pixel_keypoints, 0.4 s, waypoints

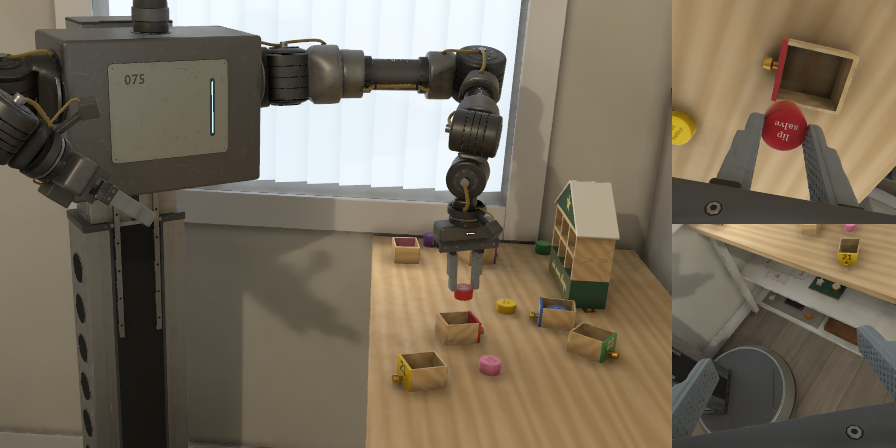R -295 -28 1171, 57 44 69, 64 28 -71, 110. L 238 109 1559, 1 94 34, -98 8 -18, 32. Base. Camera 693, 4 -95 -32

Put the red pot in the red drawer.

R221406500 L624521482617612484628610481 B500500500
